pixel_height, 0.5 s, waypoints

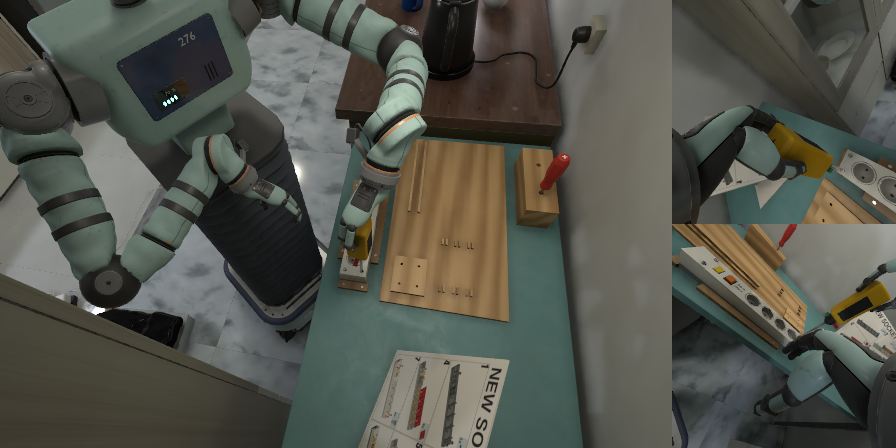R -193 699 450, 0 100 0, 93 0 -38, 74, tips 12 -4 104, 18 83 105, 3 83 105. L -14 575 319, 0 100 0, 55 0 84, 37, tips 14 -14 105, 18 -65 105, 4 -62 105. Base. Camera 819, -8 86 50, 100 9 0

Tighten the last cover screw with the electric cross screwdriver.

R280211120500500500499i500500500m500500500 L357232238500500500485t502477494i499517496m500505498 B500500500
